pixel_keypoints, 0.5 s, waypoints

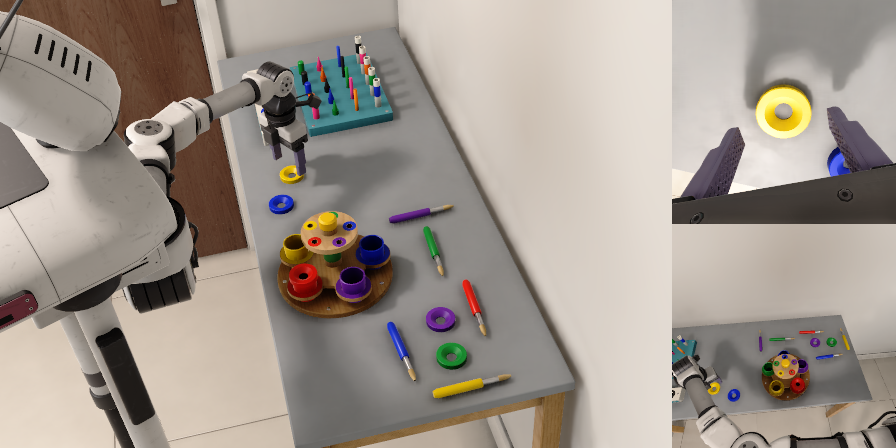R -107 -143 2100, 10 73 67, 66 45 -60, 76. Base. Camera 1334, -10 -74 -67

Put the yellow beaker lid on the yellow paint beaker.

R448358511442407510468433510 B500500500
